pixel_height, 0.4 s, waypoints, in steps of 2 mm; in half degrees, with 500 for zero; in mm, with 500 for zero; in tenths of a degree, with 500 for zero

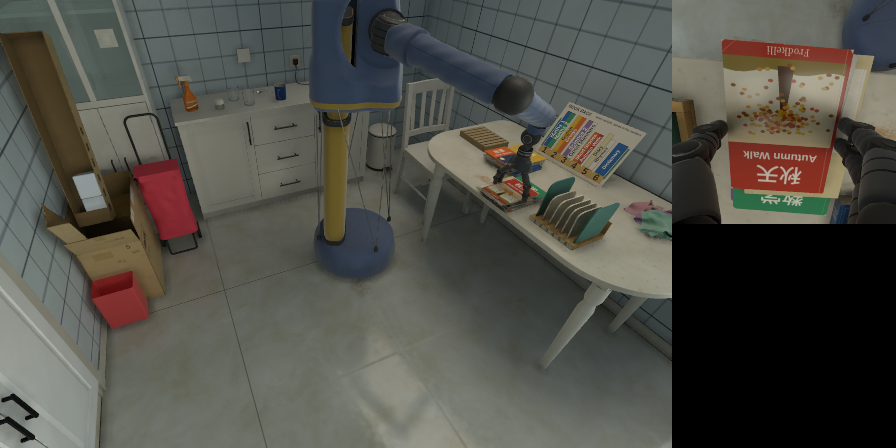R 839 942 1399, 0 100 0, -42 0 91, 144, tips 0 -86 177, 15 80 178, -15 80 179. Base. Camera 1754, 1 64 77, 100 -1 0

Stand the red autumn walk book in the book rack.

R508187406500464500484t500505502i500496501m500497501 B500500500
